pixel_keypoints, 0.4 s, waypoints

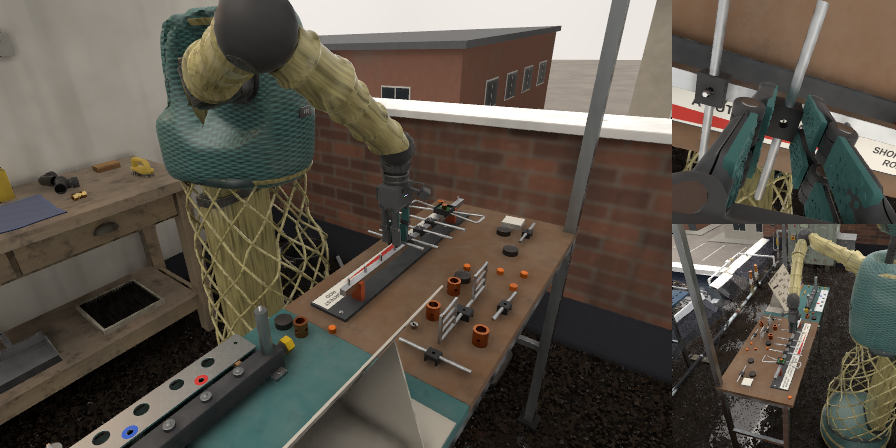R 155 29 1071, 5 90 44, -64 37 -68, 23. Base. Camera 616, -5 -90 -44

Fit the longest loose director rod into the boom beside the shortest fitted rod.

R558459506561518503554526509 B500500500
